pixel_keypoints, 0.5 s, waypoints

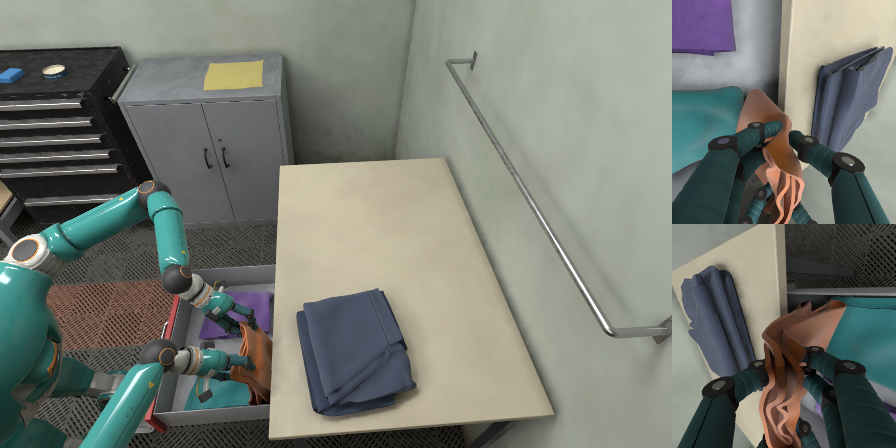R -223 362 948, 61 37 69, -77 47 43, 5, tips 0 -13 145, 12 12 144, -12 8 148. L -232 279 1019, 65 62 45, 76 -49 -43, 4, tips 0 12 145, 12 -9 146, -12 -9 148. Base. Camera 1802, 0 -67 -74

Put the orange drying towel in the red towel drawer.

R345731572382740576376742570t500523488i500488495m500476488 L357647568387681574383683569t500476487i500514493m500522489 B500500500
